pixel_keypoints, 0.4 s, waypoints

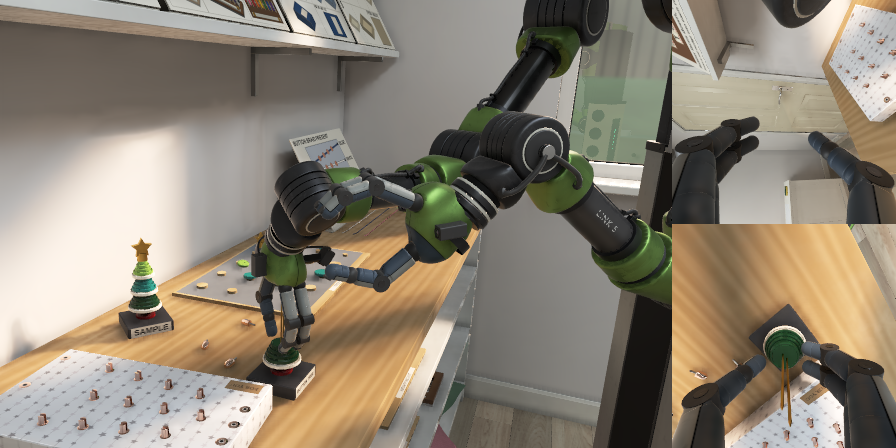R -83 166 842, -3 96 26, 58 23 -78, 38, tips 0 -28 145, 12 27 146, -12 27 146. L -1 17 595, -96 16 -22, 9 95 30, 53, tips 0 35 145, 12 -35 146, -12 -35 146. Base. Camera 1265, 4 -96 -26

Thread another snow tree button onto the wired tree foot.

R446477477434584483457606472t500495500i500505500m500505500 L602495500502572501495470499t500500500i500500500m500500500 B500500500
